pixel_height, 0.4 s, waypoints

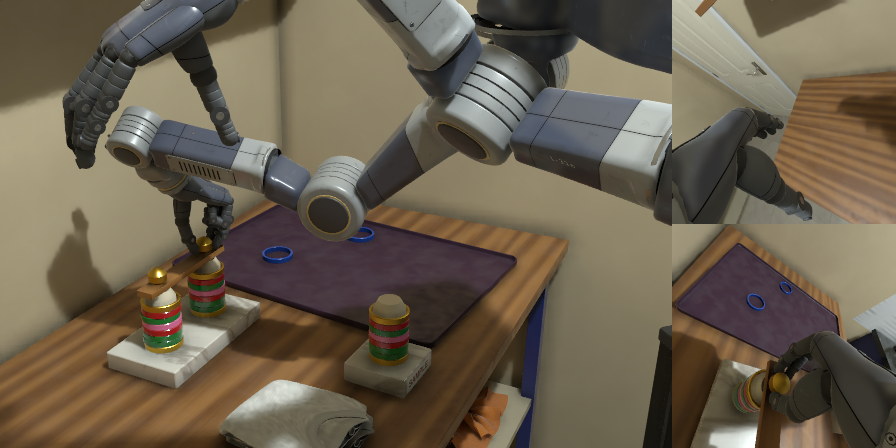R -217 565 1232, 0 100 0, 68 0 73, 22, tips 14 28 124, 24 65 125, 6 64 125, -10 43 56, -22 42 51. L -149 212 668, 0 100 0, 95 0 30, 96, tips 15 12 123, 21 -106 124, 4 -106 125, -13 -107 122, -28 -104 102. Base. Camera 721, 0 40 92, 100 1 0

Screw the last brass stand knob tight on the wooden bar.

R203241156499443500504t500498500i500502500m500503500r500499500l500500500 L158138509500500500500 B500500500
